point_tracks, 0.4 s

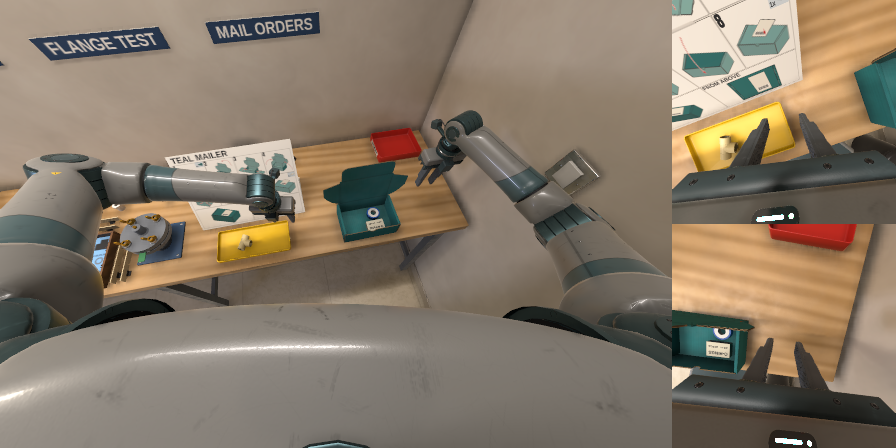R 330 -160 833, -2 36 93, 98 -18 9, 40. L -191 -20 819, 0 25 97, 100 1 -1, 56. Base. Head 1 63. Camera 832, 0 -45 -89
0: (438.3, 159.9, 0.722)
1: (416.1, 181.4, 0.831)
2: (431.2, 178.8, 0.836)
10: (273.9, 207.0, 0.702)
11: (293.1, 217.7, 0.818)
12: (272.2, 217.5, 0.819)
base: (0.000, 0.000, 0.000)
head: (0.019, 1.095)

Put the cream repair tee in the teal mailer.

0: (438.2, 160.0, 0.722)
1: (416.0, 181.4, 0.831)
2: (431.2, 178.8, 0.836)
10: (233.9, 224.2, 0.709)
11: (259.0, 233.5, 0.823)
12: (238.9, 231.5, 0.827)
